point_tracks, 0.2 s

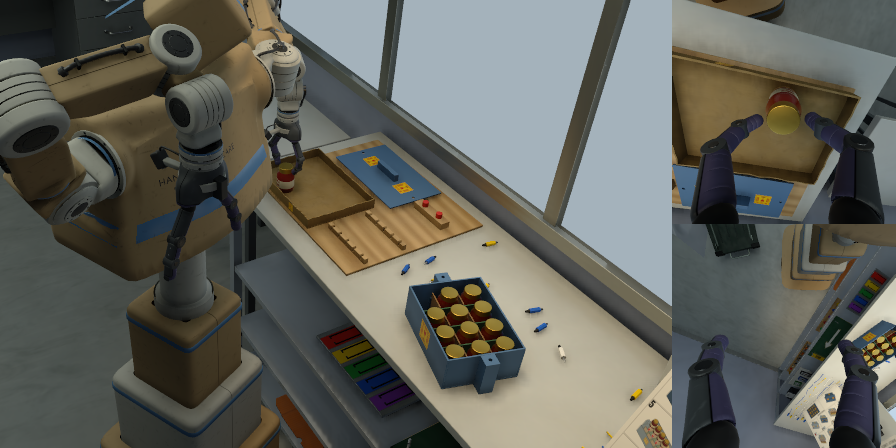R -195 32 1130, -7 80 59, 54 -47 70, 126, tips 0 -74 146, 0 74 147. L -138 -163 2106, -7 80 59, -73 -45 51, 49, tips 0 33 146, 0 -32 147. Base. Camera 1222, 7 -80 -59
0: (201.2, 177.0, 1.058)
1: (169.7, 269.6, 1.079)
2: (234.8, 221.5, 1.181)
3: (0.000, -0.074, 0.146)
4: (0.000, 0.074, 0.147)
10: (286.6, 126.2, 2.035)
11: (276.6, 159.1, 2.124)
12: (293.8, 169.2, 2.089)
13: (0.000, 0.033, 0.146)
14: (0.000, -0.032, 0.147)
base: (0.000, 0.000, 0.000)

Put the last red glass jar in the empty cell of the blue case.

0: (200.9, 177.4, 1.058)
1: (169.4, 270.1, 1.078)
2: (234.6, 221.9, 1.180)
10: (286.7, 126.5, 2.035)
11: (276.6, 159.3, 2.124)
12: (293.8, 169.4, 2.089)
